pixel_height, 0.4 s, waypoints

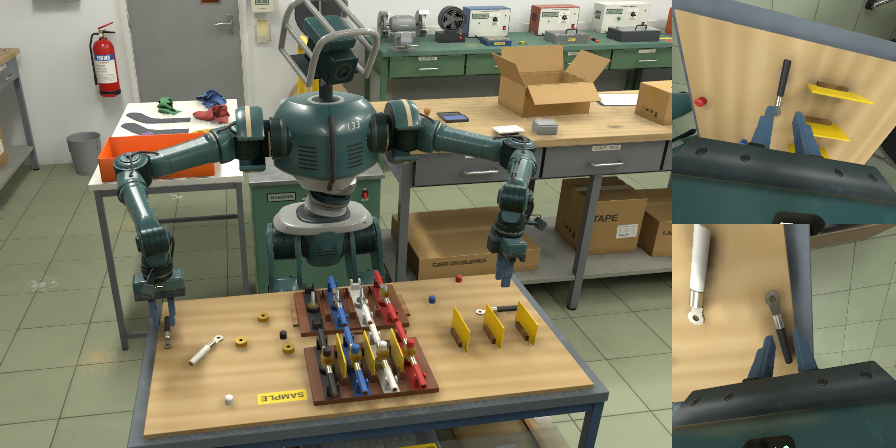R -400 853 1247, -1 100 0, -97 0 -24, 26. L 400 792 1333, -1 100 -1, 12 -1 -99, 26. Base. Camera 903, 0 44 90, 100 0 0

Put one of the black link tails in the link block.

R165325035500500500500 B500500500
